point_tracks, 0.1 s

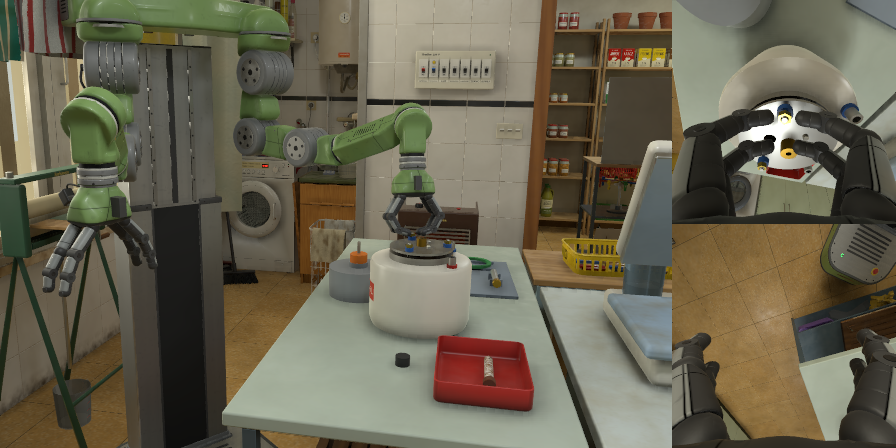R -373 85 982, -2 98 21, 49 -17 86, 126, tips 19 -86 139, 18 86 140, -18 86 139, -18 -86 139. L 174 29 1363, 2 100 3, 99 -2 14, 20, tips 18 18 131, 18 -18 131, -18 -18 131, -18 18 131. Base. Camera 503, 1 -98 -21
0: (98.6, 202.2, 0.957)
1: (64.0, 287.6, 0.920)
2: (137.9, 265.0, 1.045)
3: (0.019, -0.086, 0.139)
4: (0.018, 0.086, 0.140)
5: (-0.018, 0.086, 0.139)
6: (-0.018, -0.086, 0.139)
10: (411.8, 182.0, 1.359)
11: (421.4, 235.5, 1.365)
12: (403.8, 236.0, 1.360)
13: (0.018, 0.018, 0.131)
14: (0.018, -0.018, 0.131)
15: (-0.018, -0.018, 0.131)
16: (-0.018, 0.018, 0.131)
base: (0.000, 0.000, 0.000)

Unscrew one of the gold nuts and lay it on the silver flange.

0: (98.6, 202.3, 0.957)
1: (64.0, 287.6, 0.920)
2: (137.9, 265.1, 1.045)
4: (0.018, 0.086, 0.139)
10: (413.0, 181.9, 1.359)
11: (417.8, 236.3, 1.357)
12: (400.0, 234.7, 1.370)
13: (0.018, 0.019, 0.131)
